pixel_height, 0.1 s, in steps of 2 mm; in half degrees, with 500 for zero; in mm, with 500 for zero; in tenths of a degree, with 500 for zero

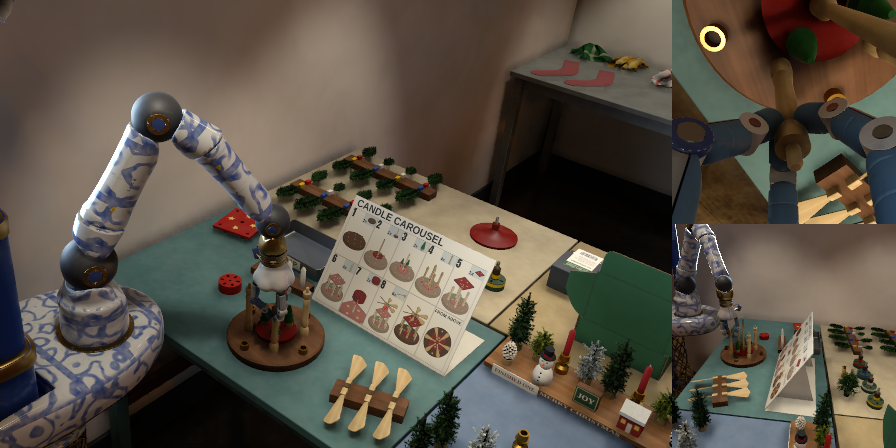R -50 1063 1370, 6 100 3, 100 -6 -2, 7, tips 0 -9 144, 13 8 145, -9 5 145. Base. Camera 1937, 4 51 86, 100 -9 0

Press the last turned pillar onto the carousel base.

R273314435500500500535t500531476i460476460m539478459 B500500500
